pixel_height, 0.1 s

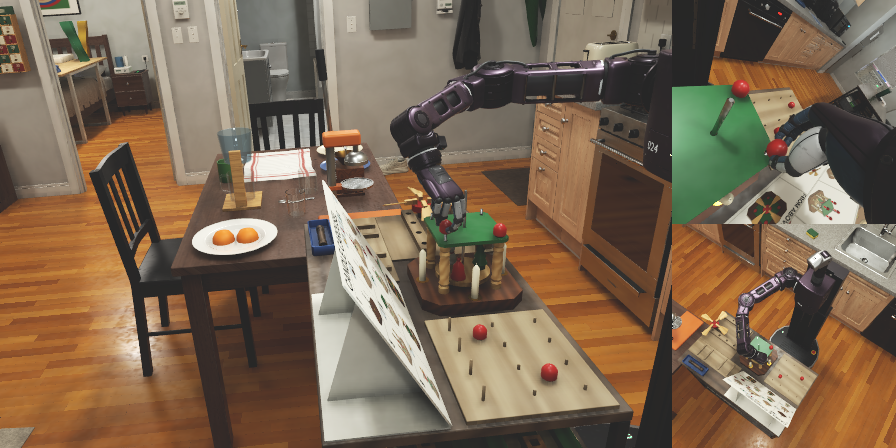R 191 436 960, -3 100 4, 57 5 -82, 19, tips 12 23 104, 20 55 106, 5 55 105, -9 36 47, -18 35 43. Base. Camera 617, -2 40 91, 100 5 0

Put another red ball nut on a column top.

R445226174500500500485t500509498i499496499m500495498r500500500l500500500 B500500500
